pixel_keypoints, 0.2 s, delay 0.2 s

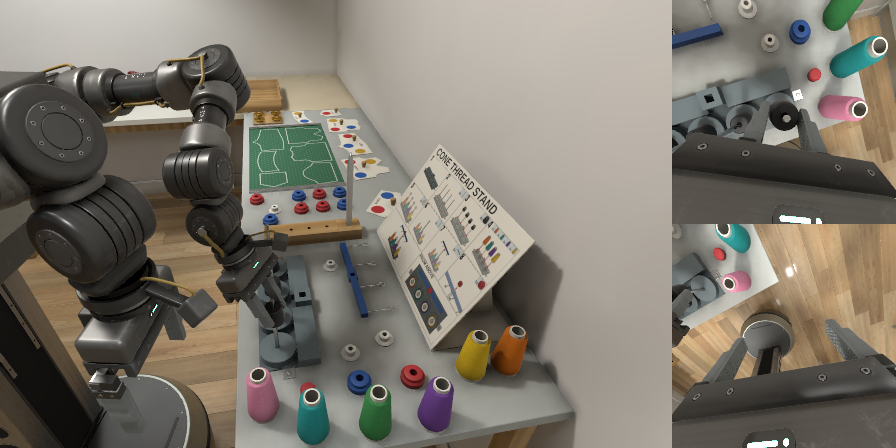R -210 174 462, -1 82 57, -4 57 -82, 110. L -117 162 730, 39 83 41, -34 54 -77, 38. Base. Camera 675, 1 -82 -57

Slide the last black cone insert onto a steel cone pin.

L409596557433680559445652546 B500500500
